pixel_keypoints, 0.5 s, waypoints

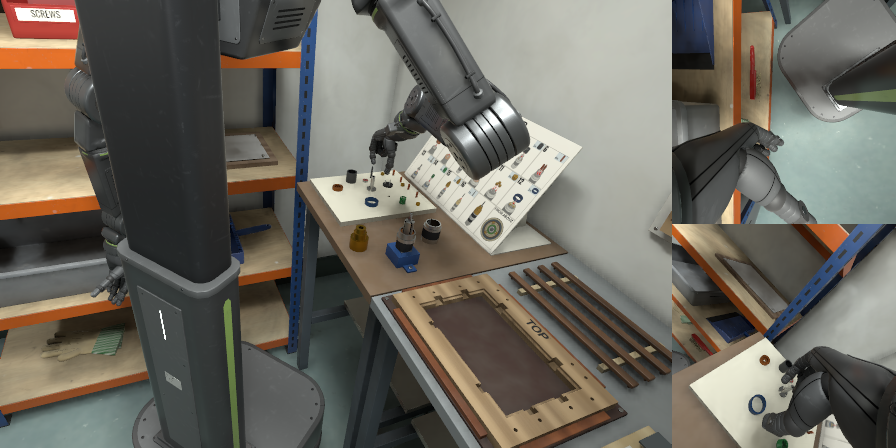R 107 -142 1014, -10 83 54, -51 -51 69, 27, tips 12 12 105, 12 67 105, 6 37 62, -9 34 55, -18 33 49. L -547 176 1008, -41 86 -31, -5 -36 -93, 81, tips 13 10 103, 18 -89 104, 3 -90 105, -11 -90 102, -24 -88 86. Base. Camera 1375, 9 -83 -55

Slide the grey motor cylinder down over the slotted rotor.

R521345663522413654510402653t500500500i500500500m500500500r500500500l500500500 L300542500260602500283614500t500500500i500500500m500500500l500500500 B500500500
